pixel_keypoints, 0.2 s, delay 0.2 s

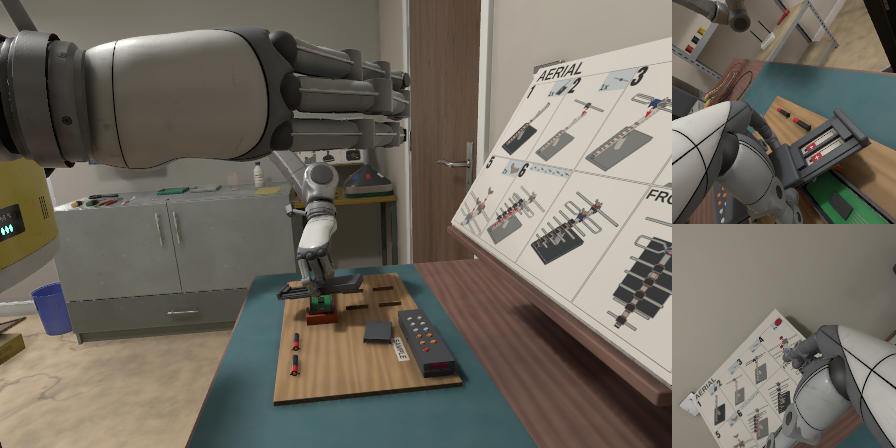R -15 -91 293, 49 -12 86, 87 6 -49, 104, tips 9 -10 133, 25 112 135, 7 113 135, -11 113 131. L -28 134 806, 25 95 18, 27 -25 93, 29, tips 15 -20 123, 17 -81 124, 7 -48 68, -11 -46 60. Base. Camera 410, -6 -97 -25

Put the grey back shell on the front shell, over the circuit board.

R347261498417328499556304499 L472512535490587523478596553t501492499i501508498m500500500r500500500 B500500500
